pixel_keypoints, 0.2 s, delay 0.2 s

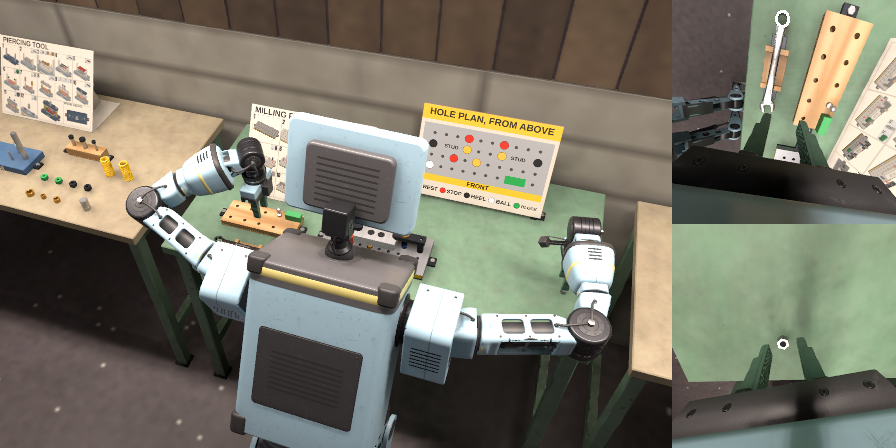R 643 158 1763, 3 68 73, 14 -73 67, 36. L -221 -45 1836, 4 68 73, 34 -69 63, 36. Base. Camera 1468, -4 -68 -73

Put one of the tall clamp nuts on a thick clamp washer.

R738544501729597501727574501 L419431500 B500500500
